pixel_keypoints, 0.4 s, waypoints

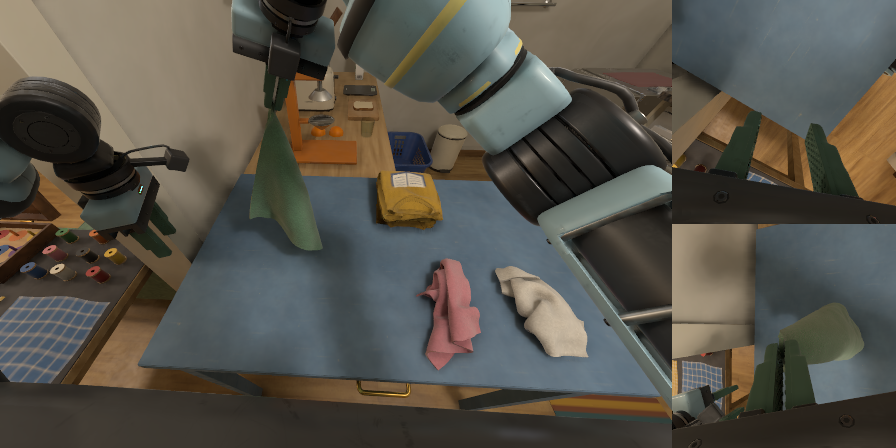R -97 -195 359, -37 30 88, 93 7 37, 5. L -301 27 403, 1 66 75, 30 71 -63, 40. Base. Head 3 48. Camera 1335, 0 -67 -74

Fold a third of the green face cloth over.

R466233588441339561458347560 L279441500 B500500500
